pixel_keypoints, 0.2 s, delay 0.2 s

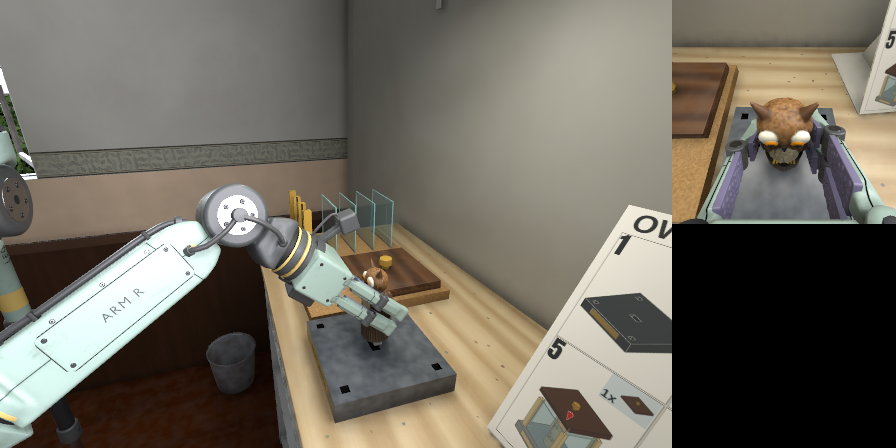R 64 117 482, 74 51 43, 29 33 -90, 44. Base. Camera 378, -1 -94 -35

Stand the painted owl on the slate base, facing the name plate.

R479570506535609501551643510
